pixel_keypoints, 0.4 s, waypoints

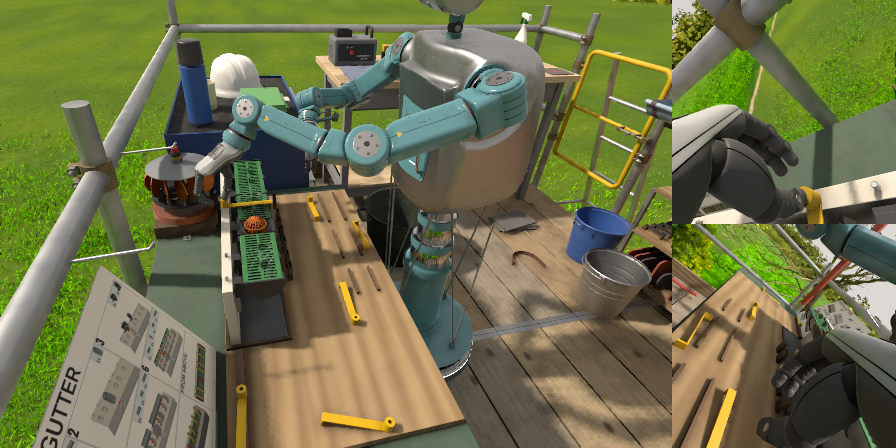R -76 -177 1223, -4 94 34, -1 34 -94, 33, tips 15 23 124, 24 71 125, 6 70 125. L -290 -66 960, -3 82 57, 79 -33 51, 23, tips 14 -29 124, 24 -66 125, 7 -66 125. Base. Camera 1456, 4 -82 -57

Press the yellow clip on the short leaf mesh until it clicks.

R475355500474412496474416504t500500500i500500500m500500500 L373386495390450497371460493t502502501i500500500m500500500 B500500500
